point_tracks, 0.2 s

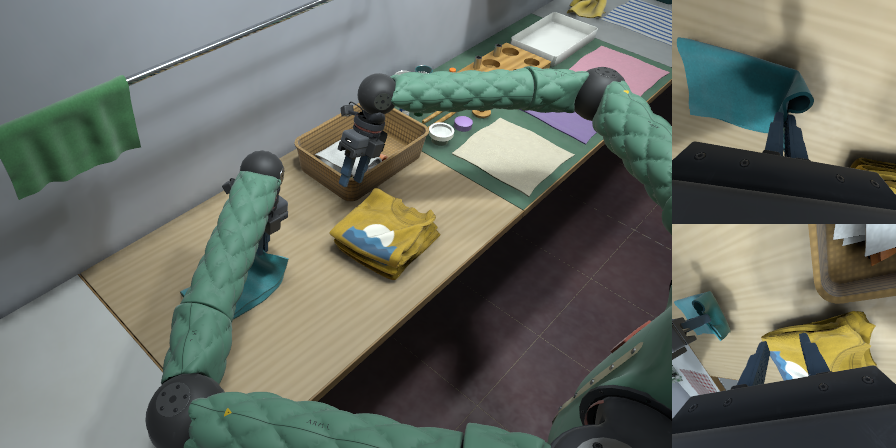R 36 -105 1334, -26 83 50, 66 -23 72, 43. L -167 53 1283, -9 75 66, 70 -42 58, 4. Base. Camera 1027, 2 -70 -71
0: (365.4, 130.8, 1.274)
1: (341.8, 180.1, 1.311)
2: (359.1, 175.5, 1.356)
10: (260.8, 205.5, 1.204)
11: (264.4, 244.3, 1.290)
12: (256.0, 249.1, 1.276)
base: (0.000, 0.000, 0.000)

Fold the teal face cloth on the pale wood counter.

0: (365.4, 130.9, 1.274)
1: (341.8, 180.1, 1.311)
2: (359.1, 175.5, 1.356)
10: (249.9, 206.7, 1.180)
11: (257.3, 244.1, 1.269)
12: (250.3, 248.7, 1.259)
